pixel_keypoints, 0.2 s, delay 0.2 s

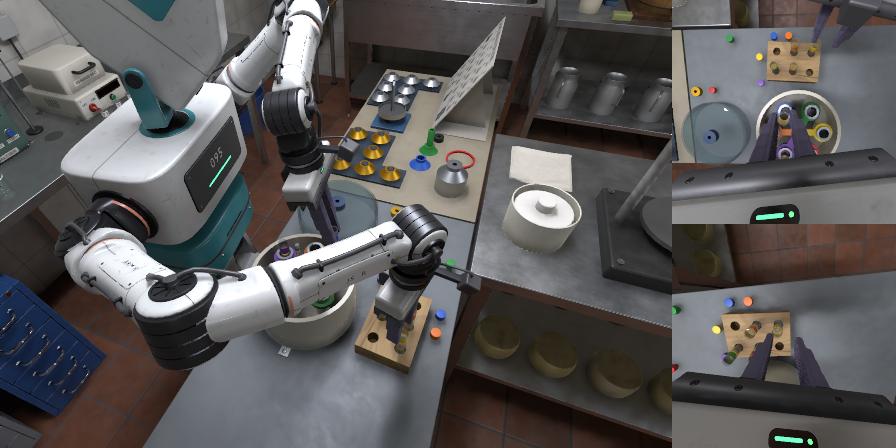R 117 188 690, 3 68 73, -58 61 -54, 37. L -9 16 724, 24 69 68, -24 72 -65, 20. Base. Camera 1654, -4 -68 -73

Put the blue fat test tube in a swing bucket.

R574593518574629516561664516 L476441505491521507496502502 B500500500
